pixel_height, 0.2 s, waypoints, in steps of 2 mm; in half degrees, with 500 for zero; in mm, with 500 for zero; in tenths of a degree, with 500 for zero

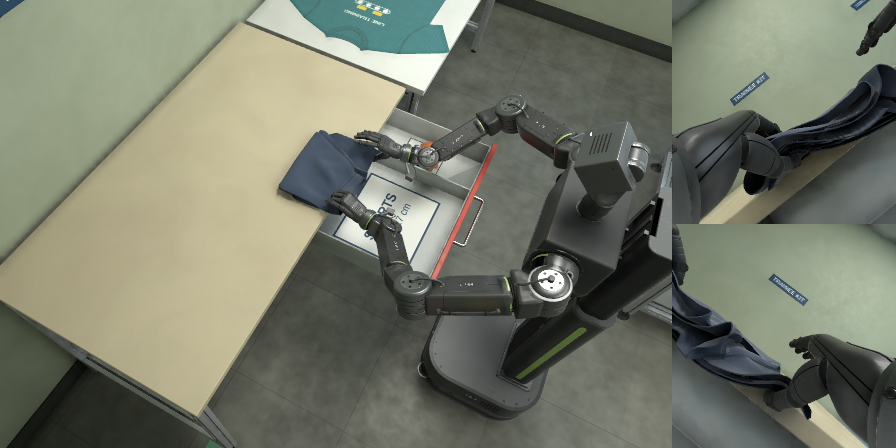R 163 1322 1072, -77 62 18, -59 -79 19, 77, tips 17 17 105, 20 105 96, 3 109 101, -12 105 96, -27 96 80. L 65 1322 885, -61 62 50, 50 79 -36, 4, tips 19 -30 105, 19 -49 104, 3 -45 101, -11 -48 103, -23 -70 92. Base. Camera 2158, 4 86 52, 100 -5 0

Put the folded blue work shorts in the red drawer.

R365153418500500500473t502518497i499487506m499486506r500486506l501492506 L336199418500500500496t500491497i498511496m501507497r500500500l500500500 B500500500
